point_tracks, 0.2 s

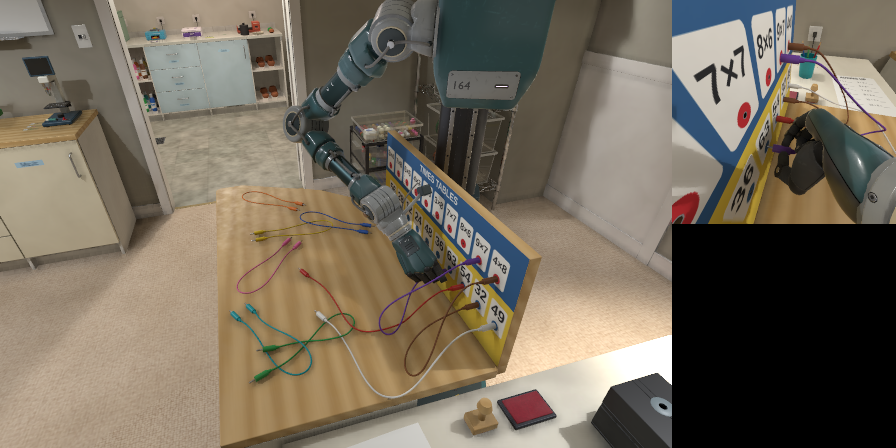R 247 123 919, 59 62 52, 17 53 -83, 1, tips 16 35 106, 19 56 108, 7 45 63, -10 42 56, -22 42 51. Base. Camera 689, -4 -84 -55
0: (415.2, 245.0, 0.857)
1: (437.9, 272.3, 0.928)
2: (441.4, 278.0, 0.911)
3: (0.016, 0.035, 0.106)
4: (0.019, 0.056, 0.108)
5: (0.007, 0.045, 0.063)
6: (-0.010, 0.042, 0.056)
7: (-0.022, 0.042, 0.051)
base: (0.000, 0.000, 0.000)

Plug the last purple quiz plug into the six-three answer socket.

0: (418.9, 243.9, 0.862)
1: (442.6, 271.3, 0.931)
2: (445.7, 276.7, 0.914)
3: (0.019, 0.050, 0.098)
4: (0.022, 0.041, 0.099)
5: (0.007, 0.045, 0.064)
7: (-0.021, 0.041, 0.052)
